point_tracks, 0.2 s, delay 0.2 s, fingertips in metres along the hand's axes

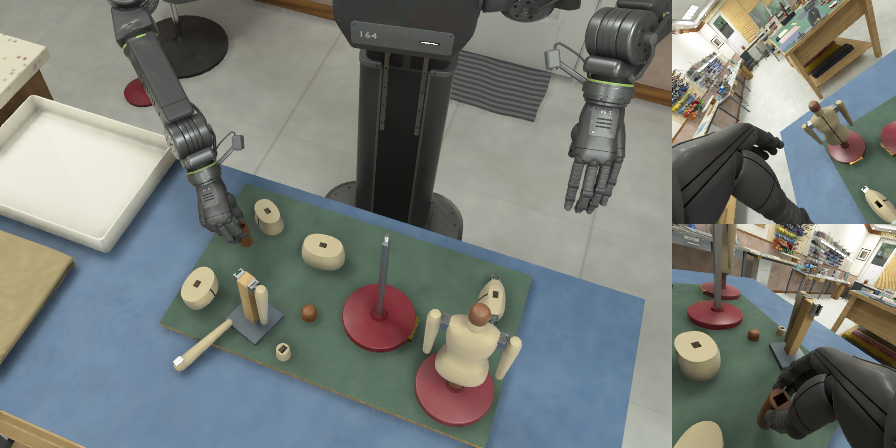R -181 9 1305, 37 52 77, 8 81 -58, 19, tips 14 22 105, 20 53 105, 5 53 105, -8 34 51, -18 33 47. L 337 -66 972, 0 58 81, 20 -80 57, 81, tips 13 10 103, 18 -89 104, 3 -90 105, -11 -90 102, -24 -88 86. Base. Camera 1149, 0 -58 -81
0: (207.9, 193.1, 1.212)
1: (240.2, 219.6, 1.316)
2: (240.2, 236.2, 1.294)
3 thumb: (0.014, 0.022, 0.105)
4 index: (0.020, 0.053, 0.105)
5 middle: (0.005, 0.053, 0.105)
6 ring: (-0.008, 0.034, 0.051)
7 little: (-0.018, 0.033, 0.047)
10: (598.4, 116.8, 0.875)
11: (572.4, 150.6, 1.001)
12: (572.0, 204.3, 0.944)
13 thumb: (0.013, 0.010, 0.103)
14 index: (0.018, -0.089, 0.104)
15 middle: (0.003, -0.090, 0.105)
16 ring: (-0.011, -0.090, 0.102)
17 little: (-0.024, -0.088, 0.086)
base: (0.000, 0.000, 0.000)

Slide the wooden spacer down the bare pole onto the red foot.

0: (227.3, 169.8, 1.110)
1: (260.2, 202.9, 1.211)
2: (260.7, 214.0, 1.197)
3 thumb: (0.015, 0.040, 0.099)
4 index: (0.018, 0.043, 0.102)
5 middle: (0.004, 0.044, 0.102)
6 ring: (-0.008, 0.035, 0.048)
7 little: (-0.018, 0.034, 0.044)
10: (598.7, 116.7, 0.875)
11: (572.6, 150.4, 1.001)
12: (572.1, 204.1, 0.944)
